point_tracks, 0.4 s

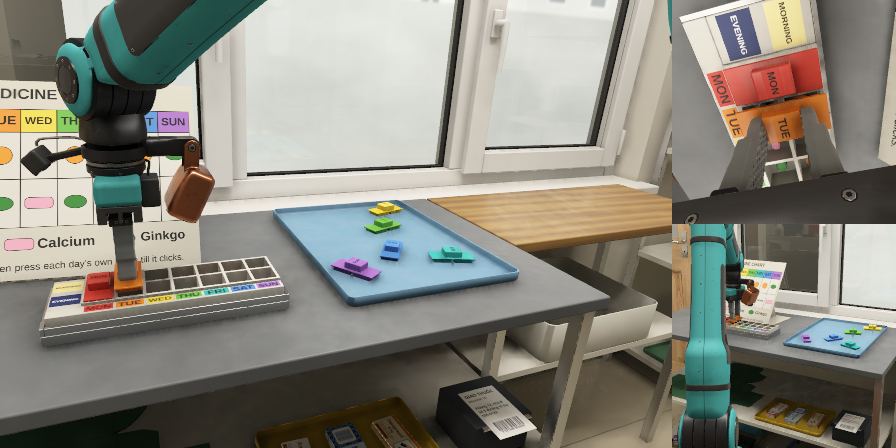R -264 50 608, -5 94 34, -38 -33 86, 29. Camera 331, 5 -94 -34
0: (116.1, 170.0, 0.567)
1: (126.1, 271.0, 0.587)
2: (125.9, 255.3, 0.629)

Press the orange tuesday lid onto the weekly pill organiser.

0: (118.5, 176.2, 0.571)
1: (128.3, 274.8, 0.594)
2: (128.3, 261.8, 0.629)
